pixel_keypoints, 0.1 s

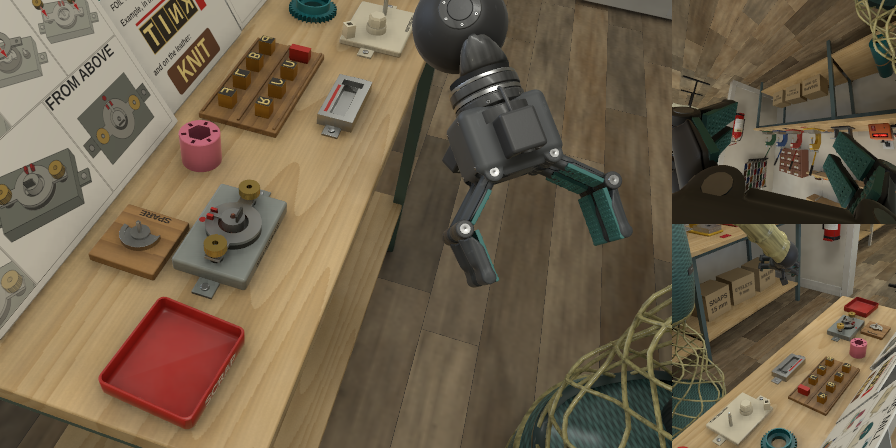R 187 34 559, 32 94 -13, 95 -30 11, 112. Camera 567, 8 -68 -73

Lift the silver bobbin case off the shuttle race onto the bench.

R659361498634583501769518508
